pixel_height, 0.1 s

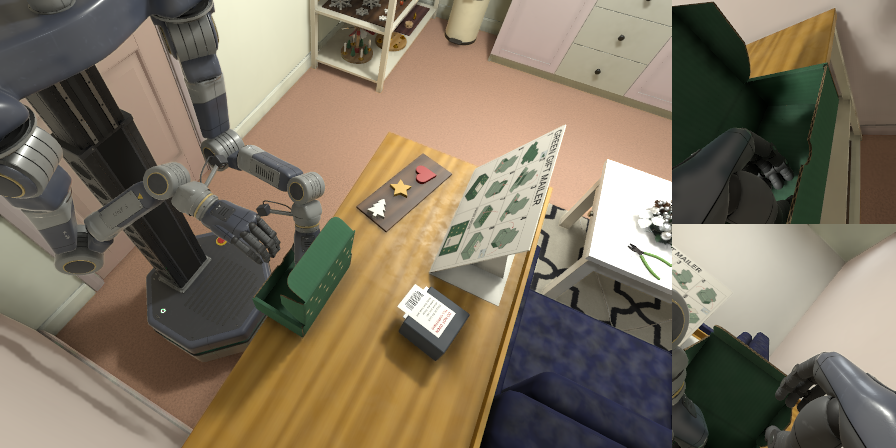R -121 709 394, 50 82 -28, 72 -57 -40, 29, tips 15 25 124, 21 69 125, 4 69 125, -13 69 122, -28 72 109. L -61 915 443, -10 99 3, -17 -5 98, 15, tips 16 -32 124, 21 -63 125, 4 -61 124, -12 -64 121, -27 -67 110. Base. Camera 933, 3 84 54, 100 -3 0

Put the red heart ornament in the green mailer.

R262245214504499508499t500500500i500500501m500500499r500500500l500500501 L299266022509498497505t499502500i500499500m500496502r500499500l499501500 B500500500
